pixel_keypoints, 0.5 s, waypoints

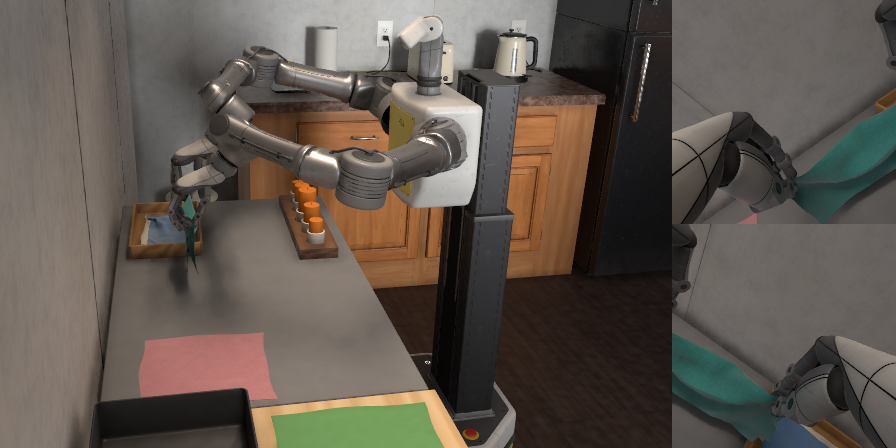R -373 -76 1928, -12 93 35, -97 -3 -25, 0, tips 18 47 135, 26 58 136, 5 52 135, -11 51 131. L -334 -4 1755, -12 93 35, 97 3 24, 0, tips 17 -43 134, 24 -57 133, 5 -53 130, -11 -73 132. Base. Camera 853, 3 -93 -38

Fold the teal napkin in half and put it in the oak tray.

R352373534354440533347439534t506540477i494475488m501489494r500500500 L353406537357479537348478537t501496499i500506498m500501499r500500500 B500500500
